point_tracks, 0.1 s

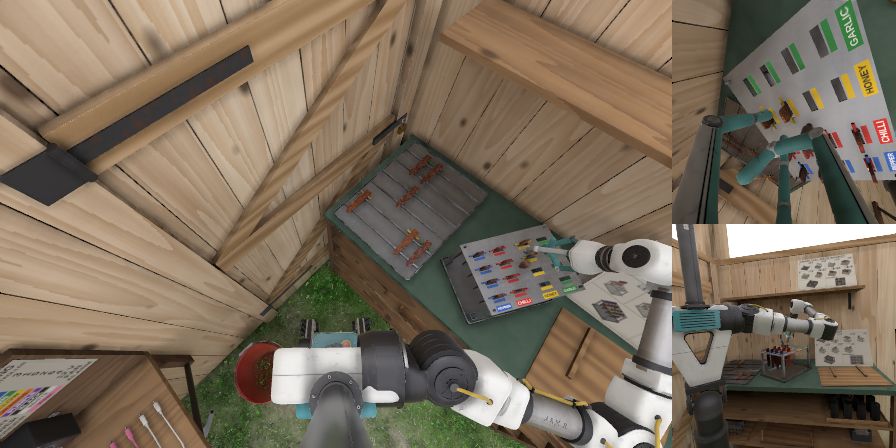R 601 91 858, -9 5 99, -72 68 -10, 52, tips 0 -27 199, -38 -22 122, -23 13 199. Base. Camera 1034, -1 -42 -91
0: (572.0, 255.5, 0.739)
1: (543.2, 244.9, 0.862)
2: (527.5, 261.6, 0.854)
3: (0.000, -0.027, 0.199)
4: (-0.038, -0.022, 0.122)
5: (-0.023, 0.013, 0.199)
base: (0.000, 0.000, 0.000)

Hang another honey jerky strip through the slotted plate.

0: (558.3, 242.6, 0.729)
1: (533.4, 234.9, 0.852)
2: (515.6, 250.0, 0.846)
5: (-0.023, 0.014, 0.199)
